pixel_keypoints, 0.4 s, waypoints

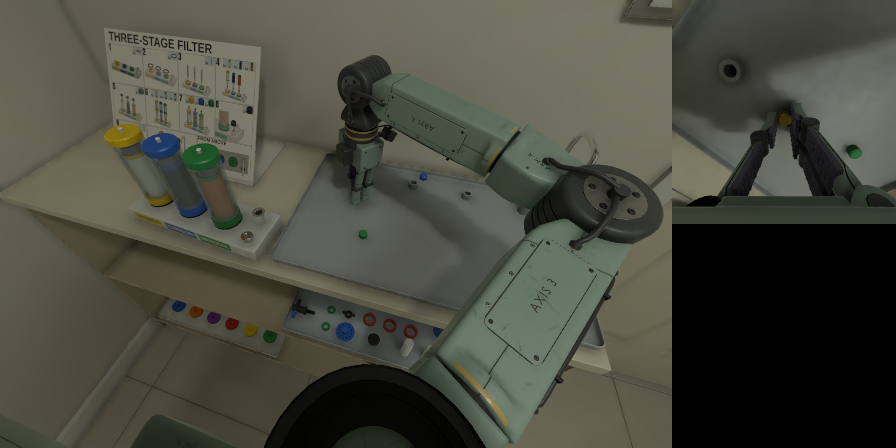R 48 -75 665, 0 65 76, 52 65 -56, 16. Base. Head 18 49. Camera 1327, 0 -66 -75

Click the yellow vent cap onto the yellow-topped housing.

R468322367469401384476411388 B500500500 E500500
